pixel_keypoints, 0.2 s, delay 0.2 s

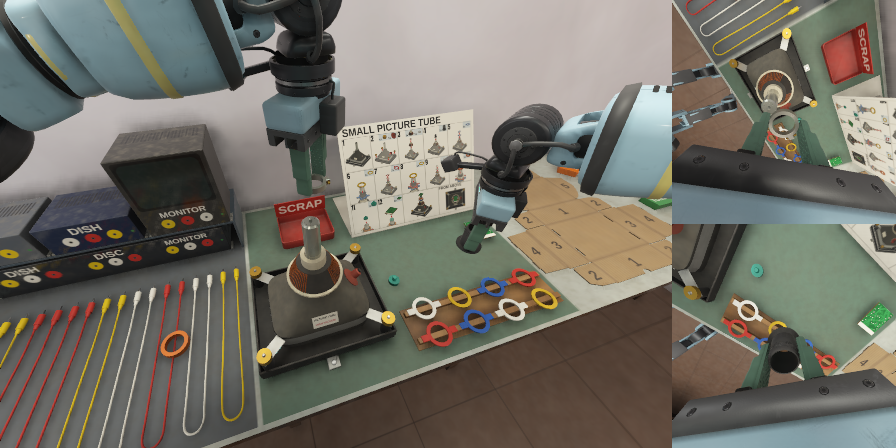R 267 25 510, 0 72 70, 42 -63 65, 35. L -35 -68 382, 0 72 70, 36 -65 67, 39. Base. Head 0 44. Camera 556, 0 -72 -70

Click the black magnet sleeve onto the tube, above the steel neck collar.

R661443500633529508635507492 L468298500482417491468443510 B495526493
